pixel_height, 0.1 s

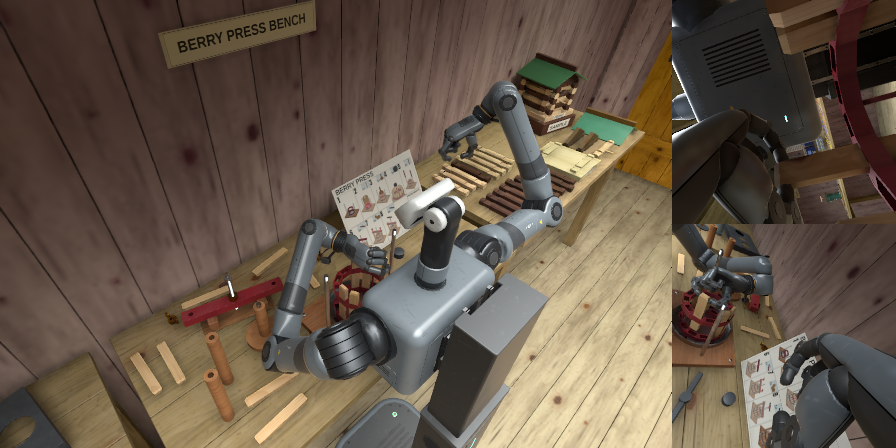R 357 654 1051, 0 100 1, -100 0 -5, 16, tips 17 24 107, 26 69 109, 6 44 75, -13 41 67. L 142 833 793, 94 29 16, -24 25 94, 10, tips 17 -27 108, 25 -63 109, 6 -45 64, -14 -43 57. Base. Camera 1057, -1 66 75, 100 1 0

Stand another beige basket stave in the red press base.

R454158403500500500501t500500500i500500500m500500500r500500499 L387265203500500501490t502485494i499516491m500500500r500500500 B500500500
